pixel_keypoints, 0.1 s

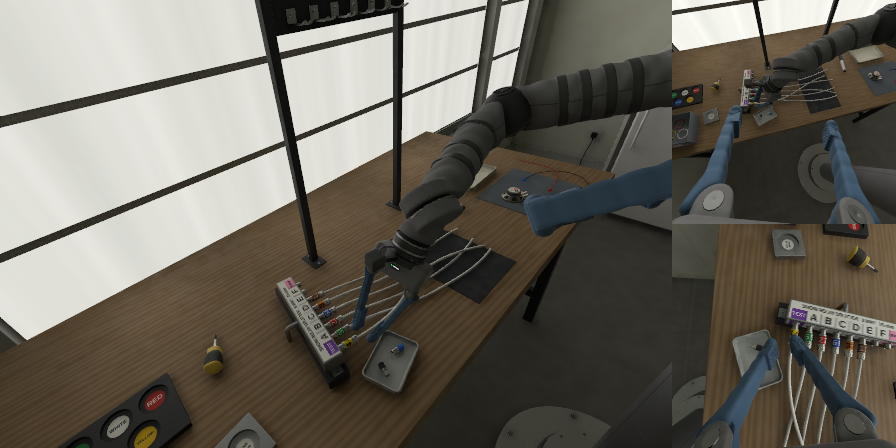R 57 192 584, -38 87 30, -76 -48 44, 18. L 234 -20 279, -26 22 94, 93 -18 31, 124. Camera 584, -11 -80 -59

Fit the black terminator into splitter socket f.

R552568508540662500521647494 L917365500
